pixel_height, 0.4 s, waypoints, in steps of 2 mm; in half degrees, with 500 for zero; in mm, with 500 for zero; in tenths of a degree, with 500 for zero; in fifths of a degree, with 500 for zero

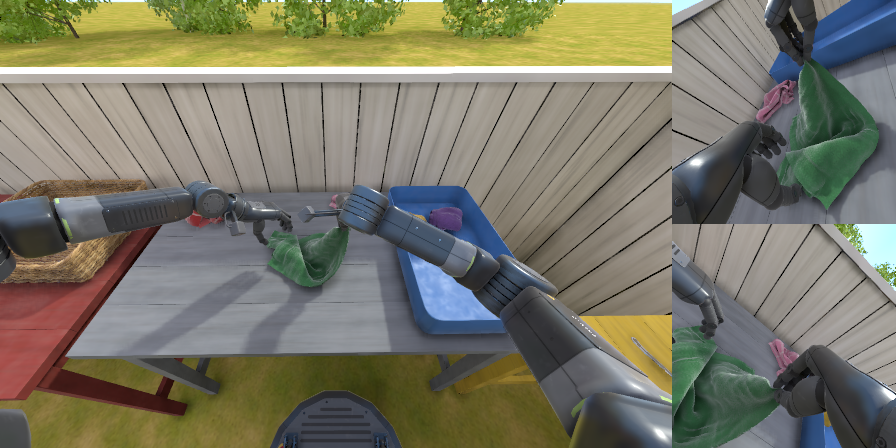R 21 433 426, -1 98 18, -9 -18 98, 0, tips 15 40 124, 22 52 126, 4 51 126, -13 47 121, -28 49 109. L -177 492 440, 6 100 5, -77 7 -63, 58, tips 15 -13 124, 21 -91 126, 4 -81 125, -13 -83 122, -28 -84 109. Base. Head 0 43. Camera 1387, 0 71 70, 100 0 0

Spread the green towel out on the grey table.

R342224477t504532482i497479490m501490494r500500500l500501500 L293222444499517501499t500503500i500507500m500499500r500500500l500500500 B500500500
